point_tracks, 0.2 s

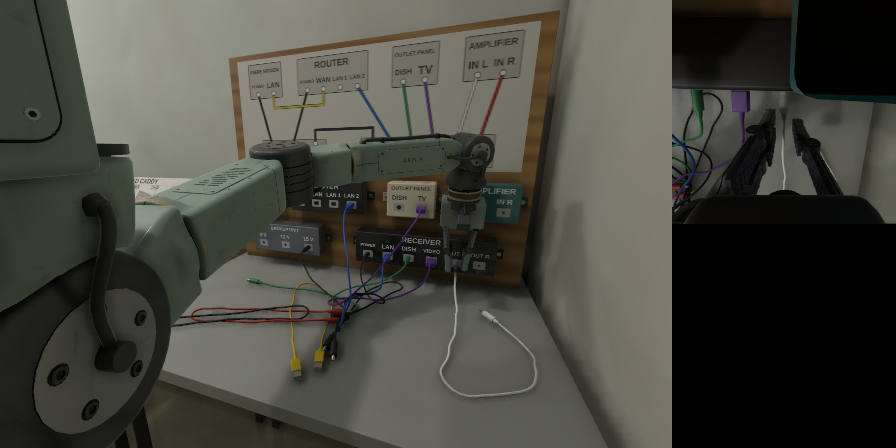R 273 84 683, 7 91 40, 94 8 -33, 21. Base. Camera 1130, -2 -97 -25
0: (461.0, 210.9, 0.635)
1: (446.0, 259.2, 0.690)
2: (465.5, 261.4, 0.677)
base: (0.000, 0.000, 0.000)

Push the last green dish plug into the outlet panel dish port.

0: (458.3, 204.3, 0.590)
1: (442.0, 256.9, 0.643)
2: (462.8, 258.6, 0.632)
